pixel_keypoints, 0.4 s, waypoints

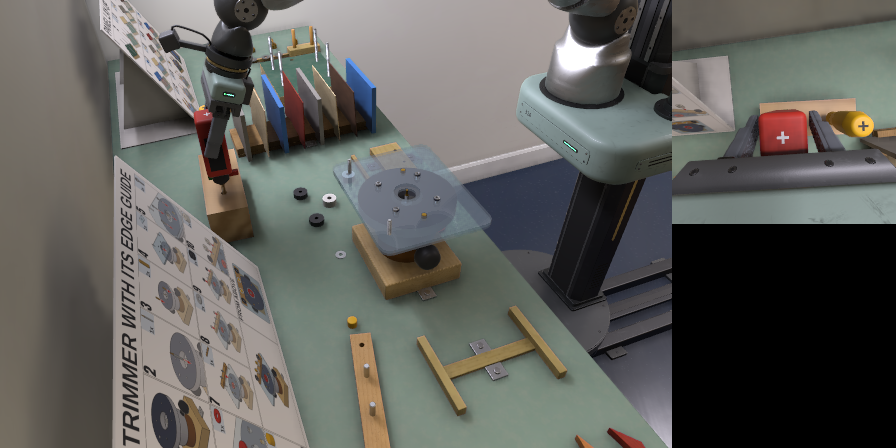R -207 -138 872, -33 79 52, -29 -61 73, 60. Base. Camera 641, -5 -75 -66

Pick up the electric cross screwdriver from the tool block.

R390273502376394502371358502 B500500500
